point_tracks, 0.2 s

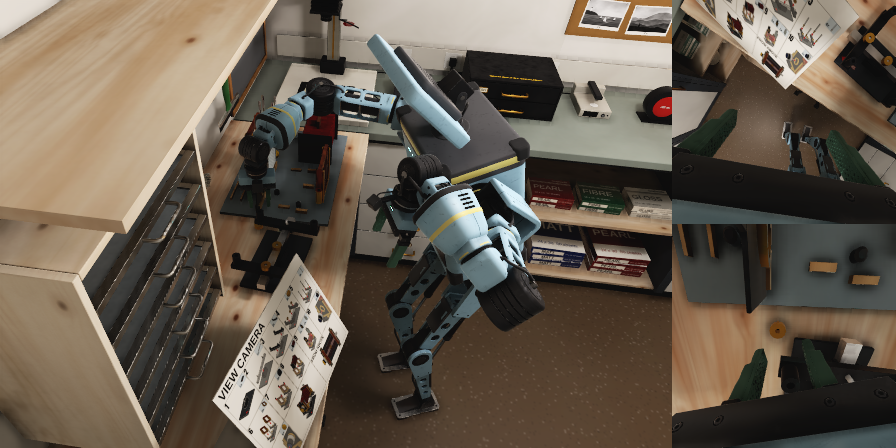R -248 -69 1634, -2 74 67, 99 -7 11, 44. L 114 46 1168, -29 74 61, -21 -67 71, 110. Base. Camera 1175, 3 -73 -68
0: (255.7, 172.1, 1.553)
1: (249.0, 202.5, 1.631)
2: (268.8, 201.1, 1.638)
10: (403.0, 203.4, 1.095)
11: (376.4, 224.1, 1.214)
12: (392.2, 263.2, 1.122)
base: (0.000, 0.000, 0.000)

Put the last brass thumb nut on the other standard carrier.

0: (254.4, 182.0, 1.576)
1: (247.5, 210.8, 1.656)
2: (267.0, 210.7, 1.659)
10: (403.1, 203.4, 1.095)
11: (376.5, 224.1, 1.214)
12: (392.2, 263.1, 1.122)
